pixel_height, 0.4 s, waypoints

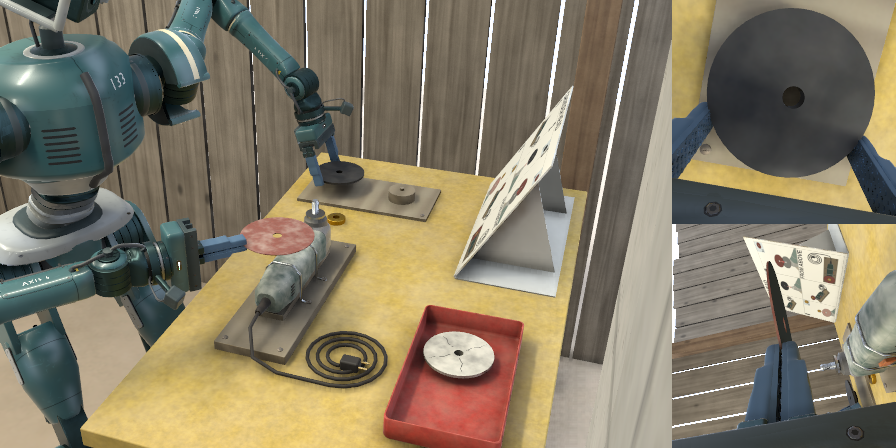R -159 682 1136, 90 1 43, -1 100 0, 0. L -18 808 1673, 27 96 -11, -33 -1 -94, 104. Base. Camera 858, 0 49 87, 100 0 0

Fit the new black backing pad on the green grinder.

R237243176500500500499 L332142161500547500489 B500500500
